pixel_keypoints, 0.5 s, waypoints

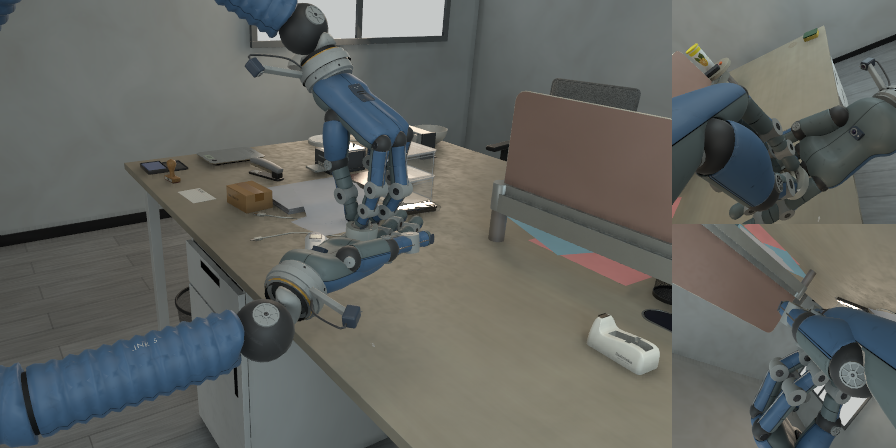R 70 -79 940, 30 -94 14, 43 26 87, 45, tips 92 165 119, 46 229 155, 7 244 163, -31 231 156. L 41 -23 986, -1 94 35, -80 -22 56, 6, tips 27 -59 198, 42 -88 200, 10 -93 199, -19 -68 90. Camera 625, 2 -93 -37

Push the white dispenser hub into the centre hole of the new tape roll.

R520526500537408501550427497t500500500i500500500m500496504r501498502 L526376504519480503528485507t502477492i497510496m500511496r500500501
